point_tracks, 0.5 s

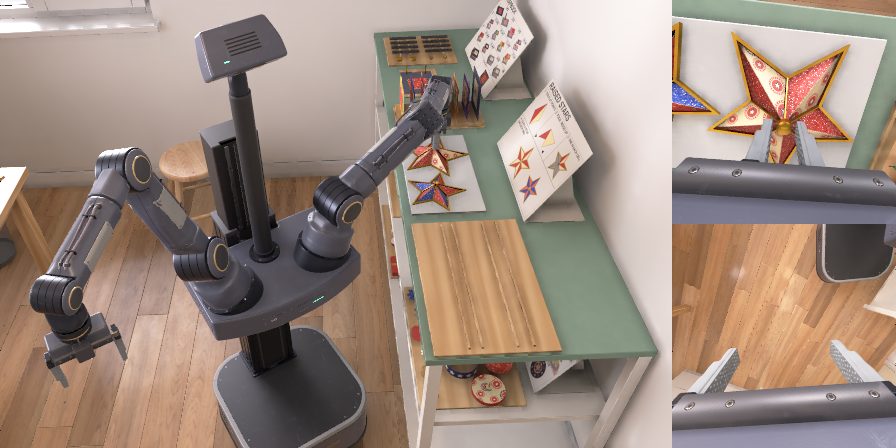R -494 291 1267, 3 73 68, 86 -37 36, 110. L 345 -283 2169, 3 73 69, -4 -69 73, 27. Base. Camera 1355, -3 -73 -68
0: (74.1, 329.8, 1.185)
1: (60.5, 380.6, 1.244)
2: (124.0, 351.6, 1.290)
10: (436.7, 112.6, 2.086)
11: (432.7, 137.9, 2.186)
12: (434.8, 145.8, 2.152)
base: (0.000, 0.000, 0.000)

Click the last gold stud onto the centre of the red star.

0: (74.0, 329.9, 1.185)
1: (60.5, 380.6, 1.244)
2: (124.0, 351.5, 1.290)
10: (437.0, 109.2, 2.077)
11: (433.1, 134.7, 2.176)
12: (435.1, 142.5, 2.143)
